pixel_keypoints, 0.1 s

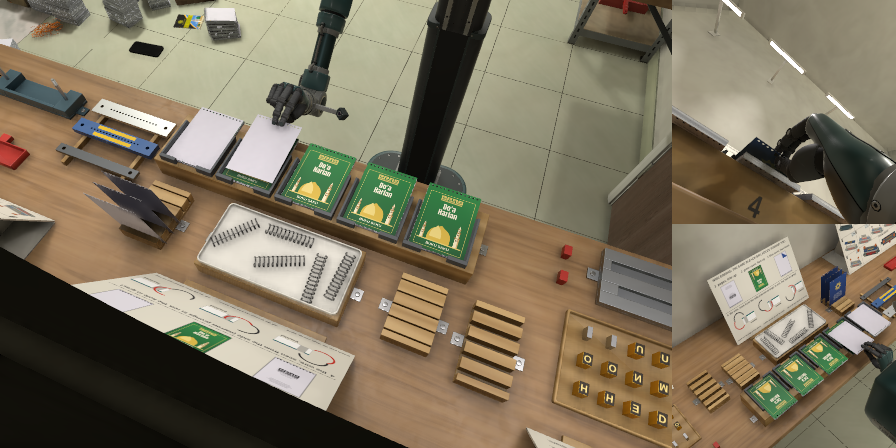R -124 -224 972, -39 77 -51, 5 -54 -84, 0, tips 15 41 124, 24 52 125, 7 52 125, -10 43 56, -22 42 51. Base. Camera 817, 1 -49 -87

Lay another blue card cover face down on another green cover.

R467305513444359511444349511t500510496i499496499m499495498r500499501l500500500 B500500500
